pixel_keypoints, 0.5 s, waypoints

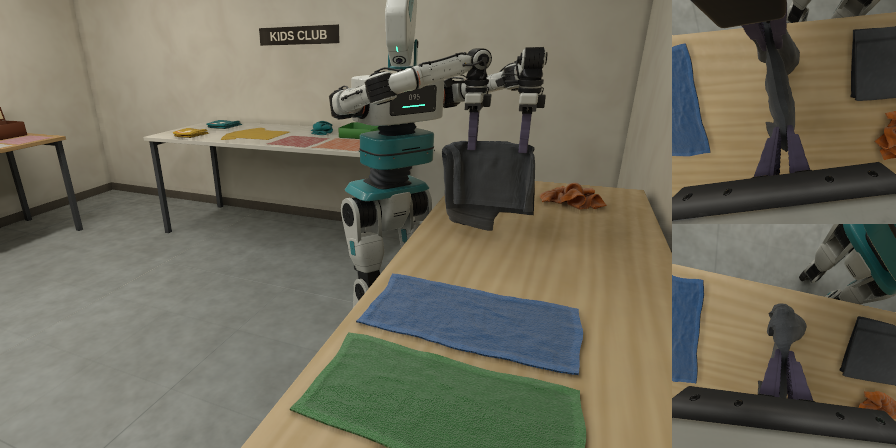R 432 -249 1491, 3 93 36, 37 -35 86, 10. L 572 -232 1435, 3 93 36, 37 -34 86, 12. Base. Camera 1436, -3 -93 -36

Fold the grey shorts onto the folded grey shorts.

R629310521627367523627366518 L680310539675366535676368540 B500500500
